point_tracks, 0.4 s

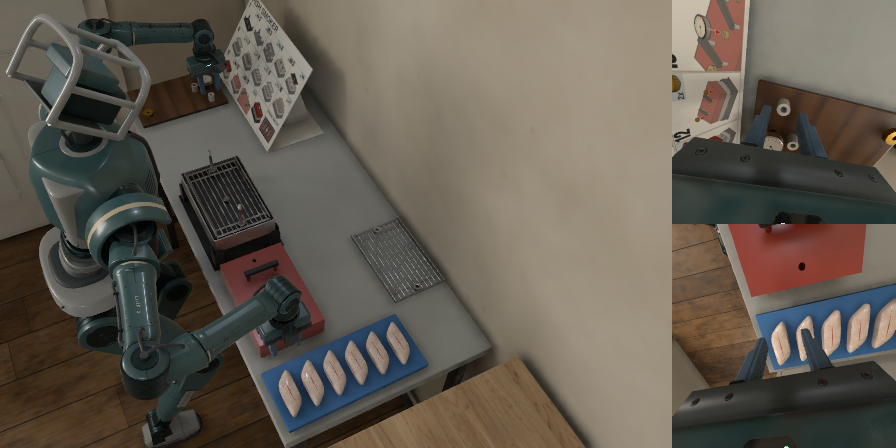R -114 272 1572, -3 62 78, 88 -36 31, 47. L -398 -429 2211, -3 63 78, -89 34 -31, 36. Base. Camera 2319, 3 -63 -78
0: (282.5, 316.6, 1.479)
1: (270.5, 350.4, 1.562)
2: (297.6, 338.1, 1.583)
10: (204.4, 56.1, 2.118)
11: (200.4, 89.5, 2.203)
12: (217.2, 84.4, 2.220)
base: (0.000, 0.000, 0.000)

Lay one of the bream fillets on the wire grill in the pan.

0: (288.9, 355.5, 1.483)
1: (276.6, 387.7, 1.565)
2: (303.4, 374.8, 1.587)
10: (204.4, 56.1, 2.118)
11: (200.4, 89.5, 2.203)
12: (217.2, 84.5, 2.220)
